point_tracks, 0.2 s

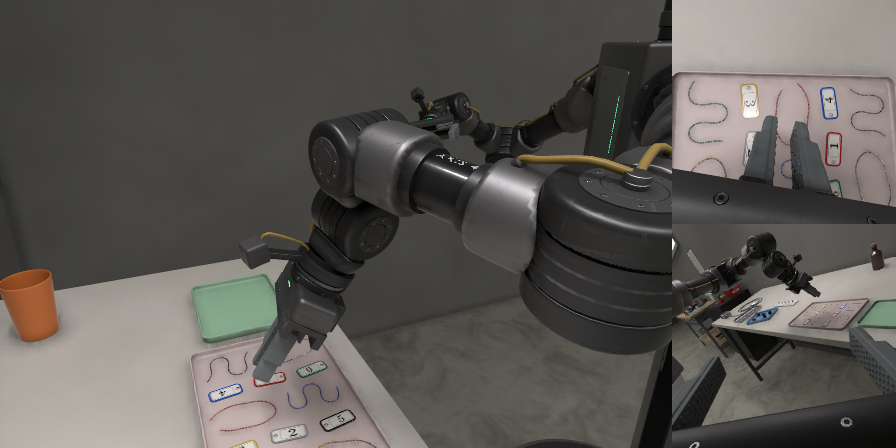R 189 -180 1013, -31 41 -86, -92 12 38, 110. L -84 165 554, -50 83 24, -16 -36 92, 14. Camera 441, -2 -94 -35
0: (430.2, 126.8, 1.116)
1: (453.2, 133.9, 0.988)
2: (393.7, 145.1, 1.038)
10: (313.4, 281.4, 0.526)
11: (263.2, 354.0, 0.570)
12: (263.9, 372.2, 0.539)

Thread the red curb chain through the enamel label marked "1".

0: (429.9, 127.0, 1.117)
1: (452.9, 134.0, 0.988)
2: (393.4, 145.2, 1.038)
10: (303.2, 292.2, 0.537)
11: (255.5, 367.6, 0.575)
12: (258.7, 385.5, 0.544)
